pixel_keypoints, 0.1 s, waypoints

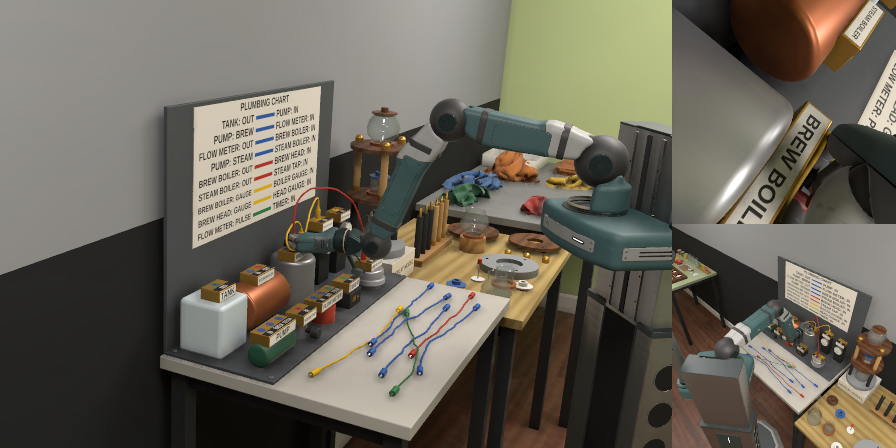R -112 36 2083, -56 -18 81, -83 8 -55, 0, tips 14 43 100, 19 52 111, 6 46 61. Base. Camera 777, 6 -96 -27

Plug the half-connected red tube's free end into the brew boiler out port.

R481533496458518496452519496t507522488i507475473m500499501 B500500500
